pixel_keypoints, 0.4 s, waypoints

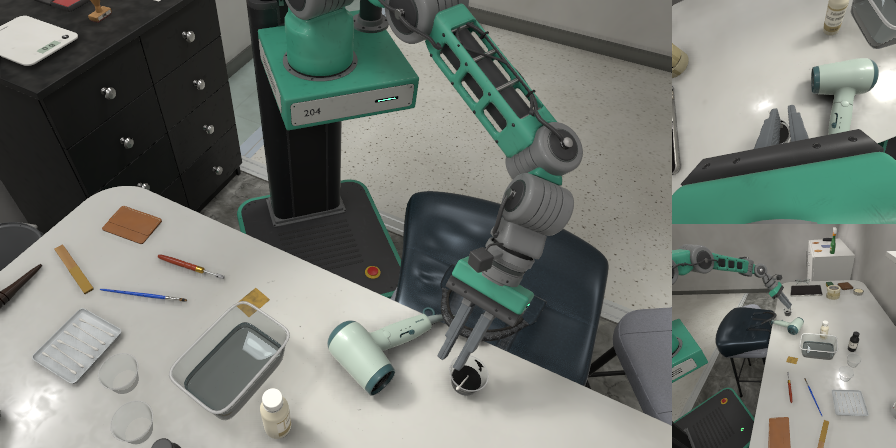R 180 202 821, -38 88 29, -77 -47 42, 16. Camera 838, 1 -66 -75

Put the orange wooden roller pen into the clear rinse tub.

R577548511559655524541630534
